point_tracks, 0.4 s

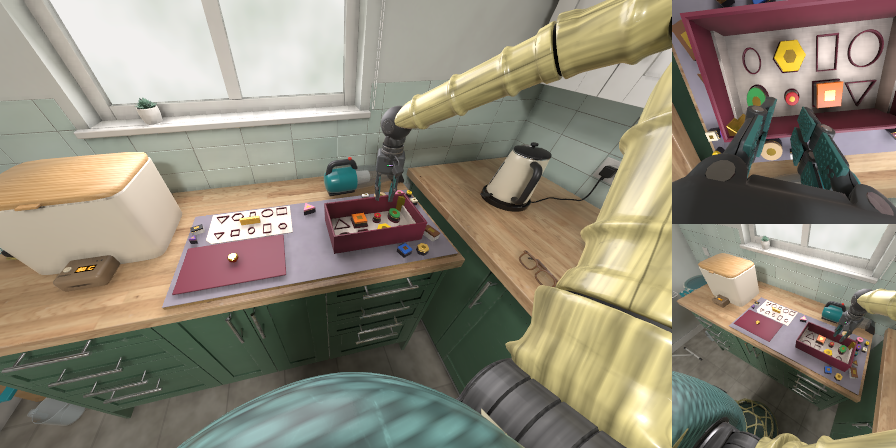R 167 -107 781, 0 74 67, -98 -12 13, 32. Base. Head -20 42. Camera 581, 0 -74 -67
0: (389.4, 159.6, 0.701)
1: (391.2, 192.8, 0.778)
2: (376.0, 191.2, 0.784)
base: (0.000, 0.000, 0.000)
head: (-0.354, 0.736)

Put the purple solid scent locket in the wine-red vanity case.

0: (401.5, 153.6, 0.721)
1: (404.4, 188.2, 0.790)
2: (385.7, 183.5, 0.813)
